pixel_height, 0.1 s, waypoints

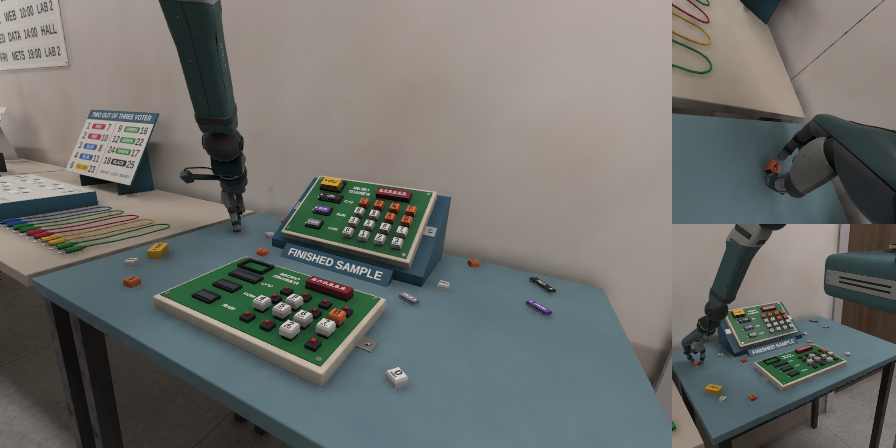R -236 253 799, 12 99 3, -18 -1 98, 13, tips 15 27 125, 15 66 126, 6 44 74. Base. Camera 272, 2 29 96, 100 -5 0

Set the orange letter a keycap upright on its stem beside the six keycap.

R236223018499501501499t500500500i500500500m500500500 B500500501
